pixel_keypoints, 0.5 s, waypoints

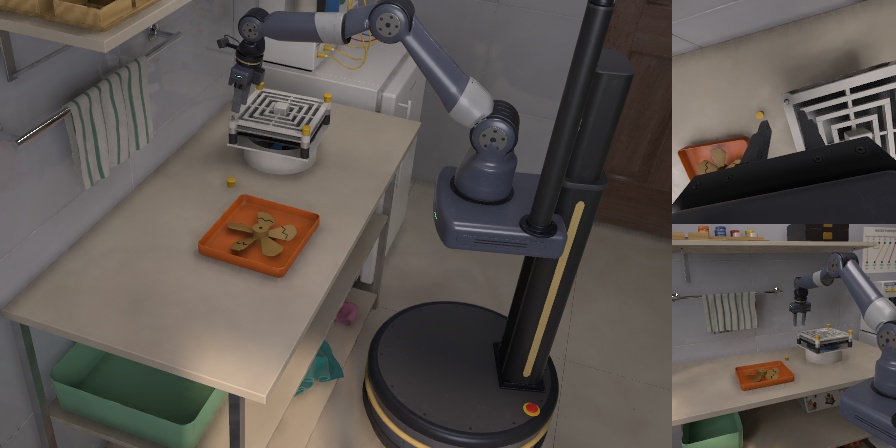R -251 -314 1927, -25 76 61, 27 -55 79, 40. Base. Camera 1087, 7 -81 -58

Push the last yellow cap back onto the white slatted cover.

R402315486391383486400367487 B500500500
